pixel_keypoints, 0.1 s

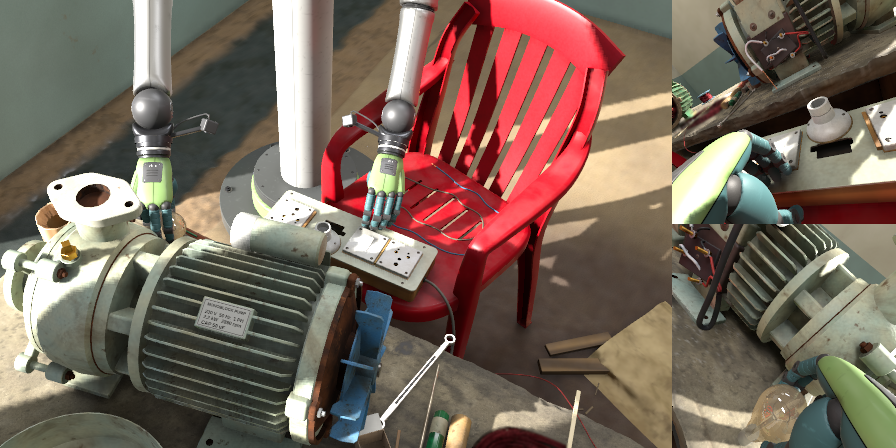R -312 10 1281, -1 78 62, 5 62 -78, 54, tips 15 11 124, 24 81 126, 6 80 125, -10 40 59, -21 40 54. L 70 -16 1467, -21 83 52, 7 -51 86, 35, tips 15 -22 124, 21 -71 125, 4 -72 125, -12 -73 122, -28 -74 109. Camera 1563, 2 -68 -73

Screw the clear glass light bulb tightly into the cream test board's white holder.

R322423495334488491330517499t501511499i499493500m500494499r500501498l500500499 L545417504532477508530499505t500500500i501495500m499500502r500500500l500500500
